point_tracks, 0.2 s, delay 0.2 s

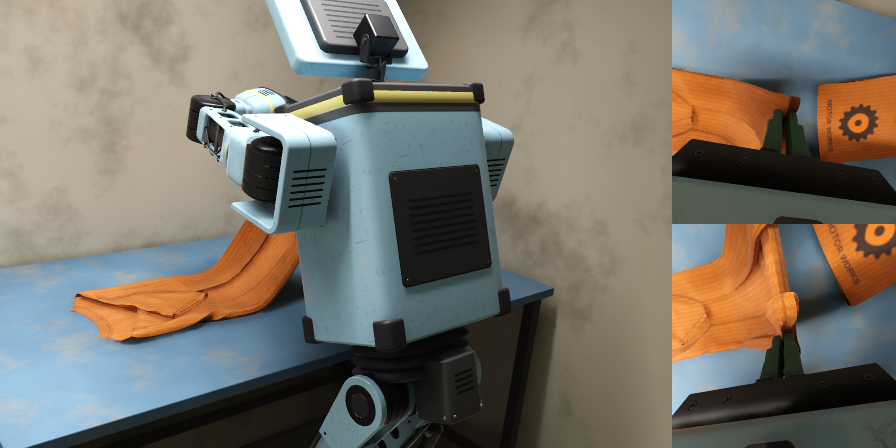R -45 -52 1653, -25 86 44, 76 -10 64, 4. L -168 -102 1798, -25 86 45, 77 -10 63, 7. Base. Camera 1437, 8 -96 -27
0: (328.8, 157.6, 1.600)
1: (312.7, 202.3, 1.645)
2: (320.3, 201.5, 1.661)
10: (281.8, 143.8, 1.744)
11: (276.2, 184.4, 1.807)
12: (267.8, 185.1, 1.790)
base: (0.000, 0.000, 0.000)

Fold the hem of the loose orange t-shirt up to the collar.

0: (328.9, 158.8, 1.602)
1: (313.2, 203.5, 1.648)
2: (320.1, 202.7, 1.662)
10: (281.8, 145.0, 1.746)
11: (276.3, 185.5, 1.809)
12: (267.7, 186.2, 1.791)
base: (0.000, 0.001, 0.000)
